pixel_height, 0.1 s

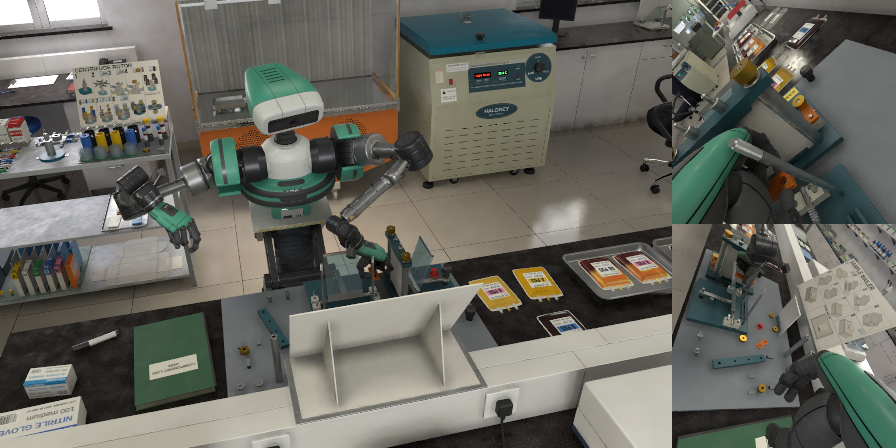R -448 868 1325, 0 100 0, 95 0 -31, 31, tips 15 24 124, 24 70 126, 6 70 125, -10 40 66, -21 39 60. L 73 1069 1415, -1 100 4, -99 0 -16, 9, tips 18 -30 106, 18 -63 107, 6 -45 63, -10 -43 56, -22 -41 51. Base. Camera 1187, -2 52 85, 100 4 0

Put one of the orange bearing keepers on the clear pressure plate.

R184245318t500499500i500500500m500499500r500500500l500500500 L375285089500495500491t501495498i501506498m500501501r500500500l501501501 B500500500
